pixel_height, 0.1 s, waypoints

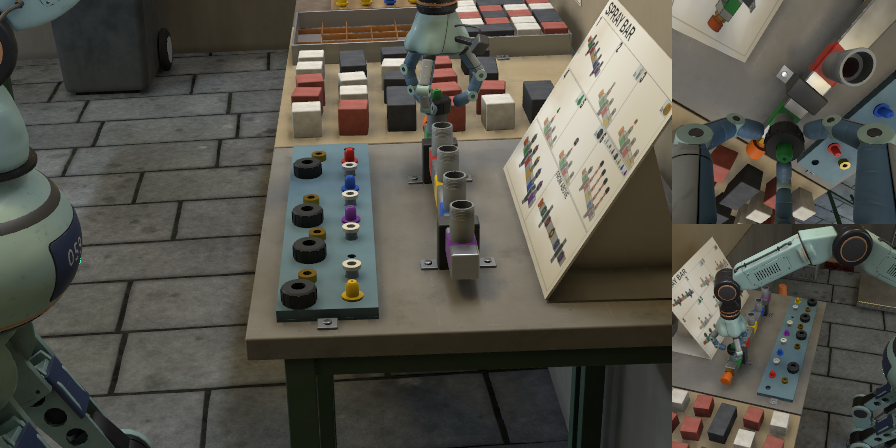R 130 547 1611, 0 100 1, -99 0 -14, 47, tips 0 -32 132, 27 16 133, -27 16 133. Base. Camera 647, -2 41 91, 100 4 0

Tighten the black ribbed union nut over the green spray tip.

R436106100500501500498t500502500i498499500m502498500 B500500500
